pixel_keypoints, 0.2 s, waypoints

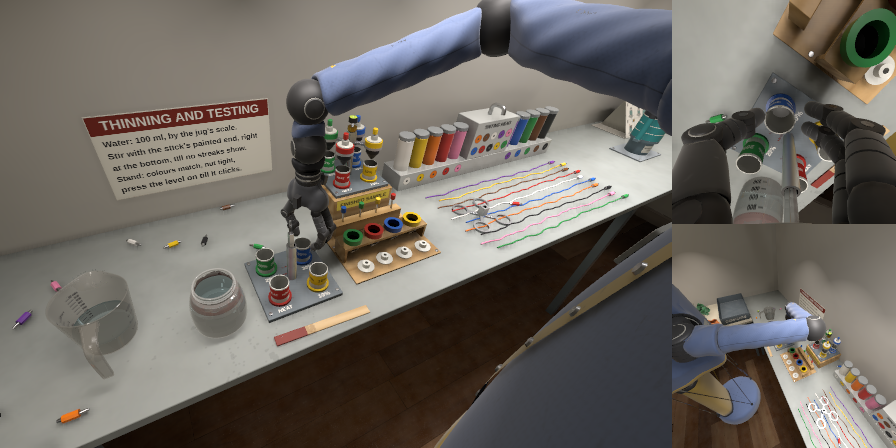R -79 31 904, -7 76 64, 84 40 -38, 50, tips 0 -37 177, 15 36 178, -15 36 178. Base. Camera 695, 7 -77 -63

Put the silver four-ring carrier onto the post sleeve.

R492442500478489503500507497t500499500i500502500m500502500
